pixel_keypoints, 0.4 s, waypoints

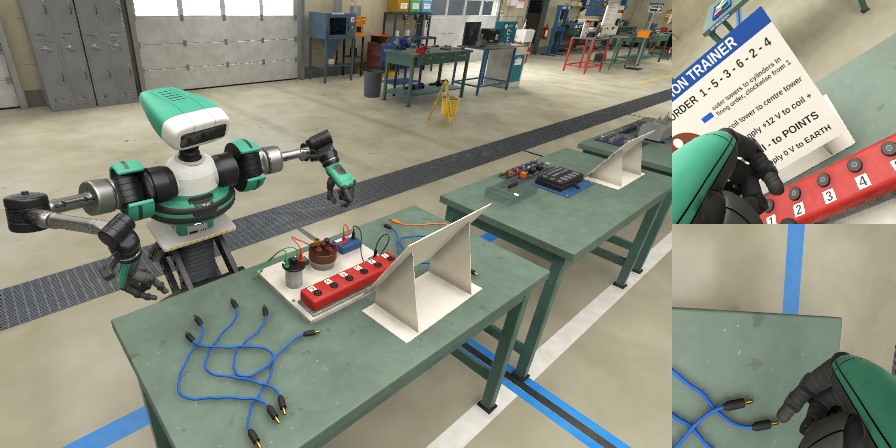R -464 181 1105, 59 56 57, -80 45 39, 16, tips 15 25 124, 15 68 125, 6 44 74, -10 40 66, -21 39 59. L 9 -61 1410, -4 88 47, -74 -35 58, 10, tips 18 -29 107, 17 -65 108, 6 -43 74, -10 -41 66, -21 -39 60. Base. Camera 917, 4 -88 -48

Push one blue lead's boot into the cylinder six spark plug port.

R294565524332609507324608520t500500500i500501500m500500500r500500499l500500500 L503421500497468502506474498t500500500i500500500m499500500r500500500l500500500 B500500500
